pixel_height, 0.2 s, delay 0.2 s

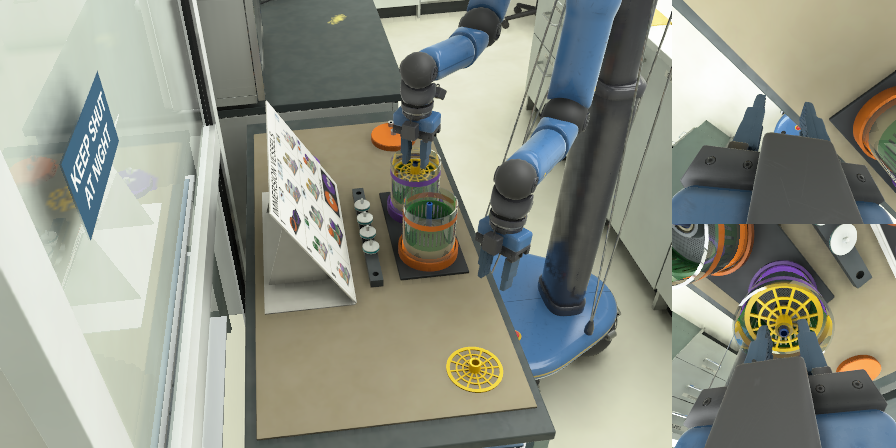R 139 869 1256, 0 100 0, -88 0 48, 34. L 274 952 952, -9 99 -13, -66 4 75, 44. Base. Camera 1026, -3 64 77, 100 5 0

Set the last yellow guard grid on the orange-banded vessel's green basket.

R401135208498509503500 L486311067499480503500 B500500500
